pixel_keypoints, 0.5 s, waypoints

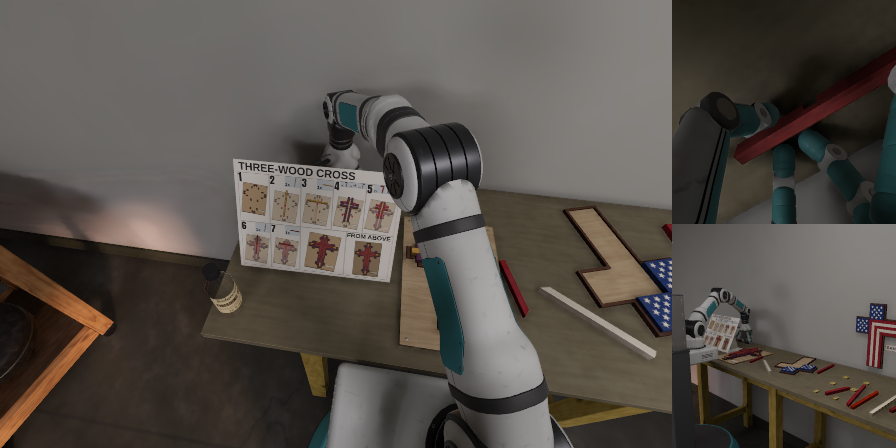R 13 -116 950, 0 60 80, 22 -78 59, 23, tips 0 -20 147, 111 -36 131, 12 16 147, -11 16 146, -113 -36 129. Base. Camera 705, 0 -60 -80

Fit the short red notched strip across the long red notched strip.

R504392500503443507504436493t500510500i502499498m495493500r505493500l500500500 B500500500
